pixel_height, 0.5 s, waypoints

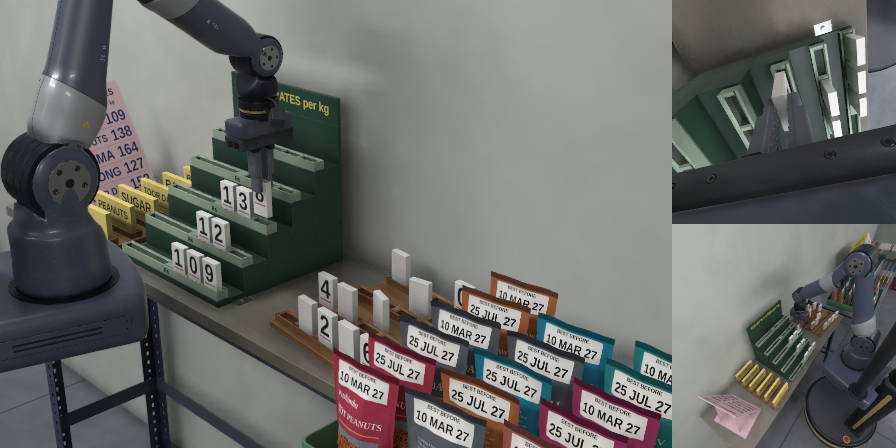R -139 576 1651, 0 100 0, -74 0 -67, 11. Base. Camera 762, -1 37 93, 100 2 0

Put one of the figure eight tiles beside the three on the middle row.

R260183185500500500489 B500500500
